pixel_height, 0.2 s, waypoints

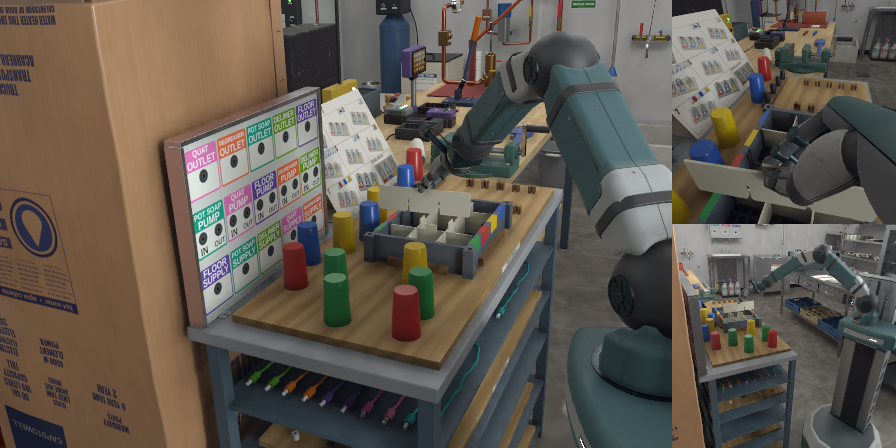R 171 496 1442, -58 74 33, 51 2 86, 0, tips 15 38 124, 24 50 125, 7 53 124. Base. Camera 689, -2 37 93, 100 5 0

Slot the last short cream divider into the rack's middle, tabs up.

R437178193500506500500t503512496i497493497m499495497 B500500500
